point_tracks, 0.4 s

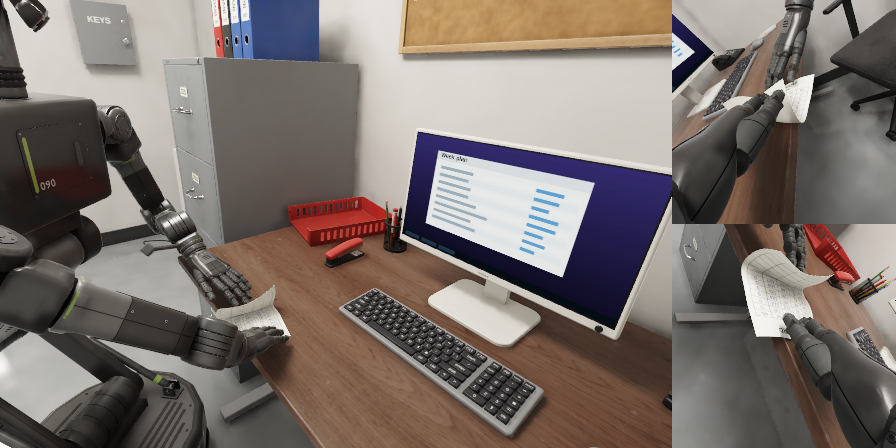R -173 309 734, 9 89 45, 20 -46 86, 29, tips 56 104 75, 26 142 97, 5 154 101, -17 145 98, -39 121 88. L -306 203 896, 12 97 23, -84 -3 55, 30, tips 55 -104 74, 26 -143 97, 4 -154 102, -17 -145 97, -40 -122 86. Camera 1285, 2 -92 -39
0: (239.3, 328.7, 0.680)
1: (246.4, 382.4, 0.713)
2: (256.0, 362.7, 0.756)
3: (0.056, 0.104, 0.075)
4: (0.026, 0.142, 0.097)
5: (0.005, 0.154, 0.101)
6: (-0.017, 0.145, 0.098)
7: (-0.039, 0.121, 0.088)
10: (204.1, 258.7, 0.869)
11: (207.5, 302.0, 0.910)
12: (220.3, 304.9, 0.882)
13: (0.055, -0.104, 0.074)
14: (0.026, -0.143, 0.097)
15: (0.004, -0.154, 0.102)
16: (-0.017, -0.145, 0.097)
17: (-0.040, -0.122, 0.086)

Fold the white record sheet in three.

0: (239.8, 330.4, 0.683)
1: (247.3, 382.1, 0.719)
2: (254.2, 368.7, 0.749)
4: (0.026, 0.142, 0.098)
5: (0.004, 0.143, 0.112)
6: (-0.017, 0.144, 0.098)
7: (-0.040, 0.123, 0.085)
10: (205.9, 268.8, 0.853)
11: (210.3, 313.1, 0.891)
12: (223.1, 315.8, 0.864)
14: (0.026, -0.143, 0.096)
